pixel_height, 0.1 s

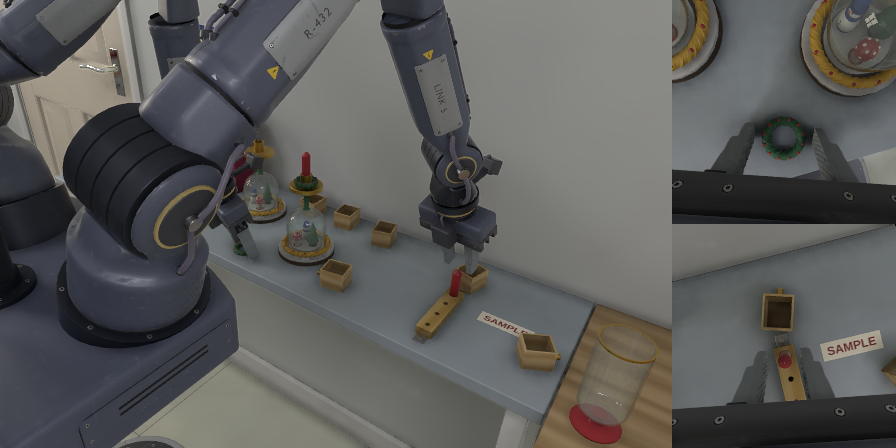R 219 473 715, 24 94 25, 71 0 -70, 32. L -165 540 859, 27 95 18, 56 0 -83, 59. Base. Camera 556, 1 50 87, 100 -3 0

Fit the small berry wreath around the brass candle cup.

L244243016500500500483 B500500500
